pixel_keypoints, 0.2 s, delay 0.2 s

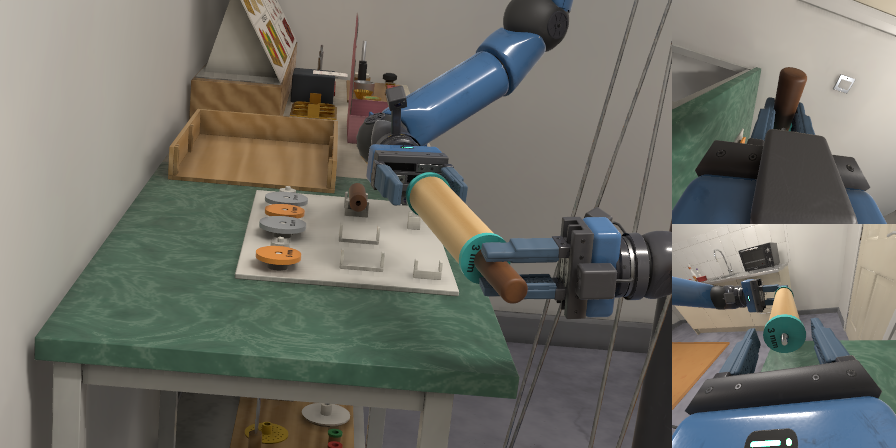R 113 -39 1355, 21 35 -91, -97 -2 -23, 72. L 163 47 1132, -100 2 -7, 1 -93 -36, 27. Base. Camera 476, 9 -96 -27

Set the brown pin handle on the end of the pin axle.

R554376546597435551550433558 L770561500657551504656577496 B500500500
